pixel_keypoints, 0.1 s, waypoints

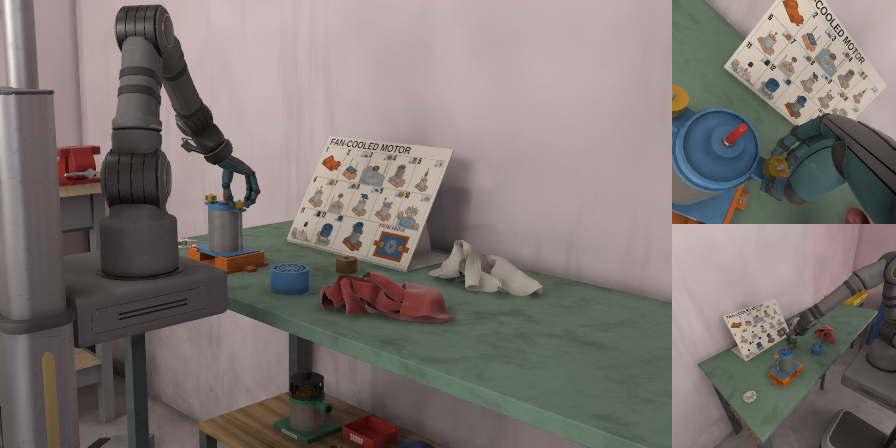R -214 -47 1802, -1 98 19, 87 -9 49, 19, tips 13 22 105, 21 55 105, 3 53 105. Base. Camera 463, 1 -98 -20

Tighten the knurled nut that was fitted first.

R403387500397469494410465506t499497500i500505500m499504500 B499500500
